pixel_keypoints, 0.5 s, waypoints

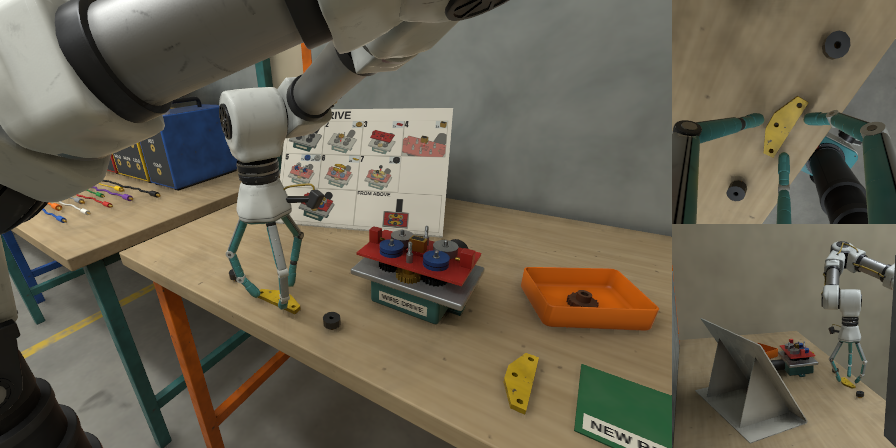R -103 117 613, 5 90 42, -57 37 -73, 57, tips 0 -35 199, 30 18 200, -30 18 199. Base. Camera 1205, -5 -90 -42

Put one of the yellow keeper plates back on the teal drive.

R432519511457591513424628508t500501500i500500500m501500500 B500500500
